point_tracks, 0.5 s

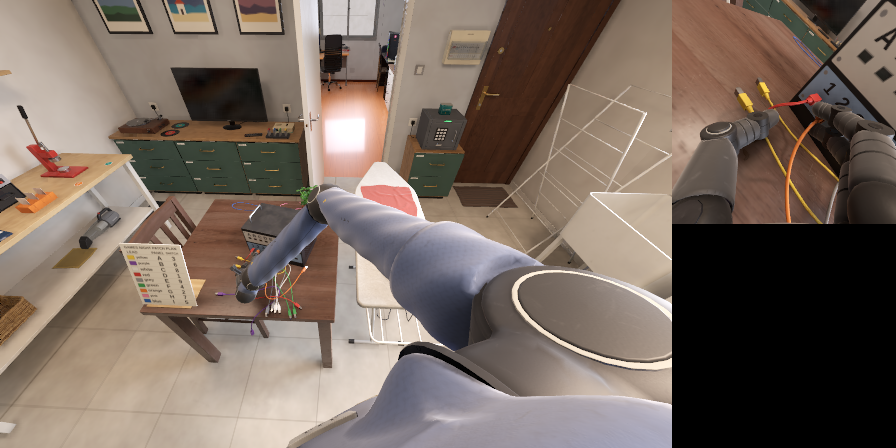R -430 191 1157, -31 -30 90, 74 -67 3, 41, tips 0 -18 176, 15 46 178, -15 45 178. Base. Camera 1731, 0 -72 -69
0: (246.4, 274.0, 1.048)
1: (242.6, 266.1, 1.156)
2: (252.0, 257.7, 1.158)
3: (0.000, -0.018, 0.176)
4: (0.015, 0.046, 0.178)
5: (-0.015, 0.045, 0.178)
base: (0.000, 0.000, 0.000)

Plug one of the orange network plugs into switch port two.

0: (247.3, 272.4, 1.053)
1: (243.0, 264.9, 1.161)
2: (253.0, 256.0, 1.163)
3: (0.000, -0.018, 0.177)
4: (0.015, 0.047, 0.178)
5: (-0.015, 0.054, 0.179)
